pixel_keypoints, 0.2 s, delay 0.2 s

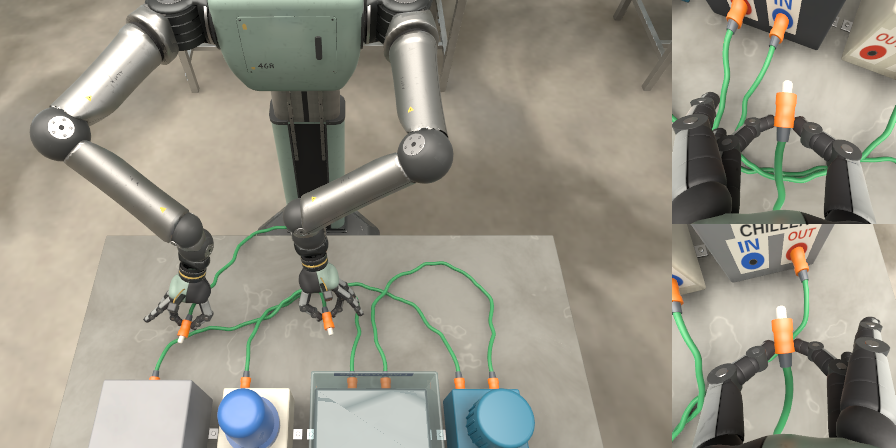R -357 236 1217, -23 82 52, -96 -27 0, 16, tips 0 -18 144, 23 88 141, 0 16 146, -23 78 145. L -24 215 1219, 15 85 51, -96 24 -11, 16, tips 0 18 143, 23 -78 145, 0 -16 146, -23 -78 145. Base. Camera 1286, -1 -50 -86

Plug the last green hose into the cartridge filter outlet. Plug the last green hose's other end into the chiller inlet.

R356623506357681502347679498t500533481i500501499m500452465r500500500 L449602493449664493457663490t500467481i500499499m500547466r500500500 B500500500
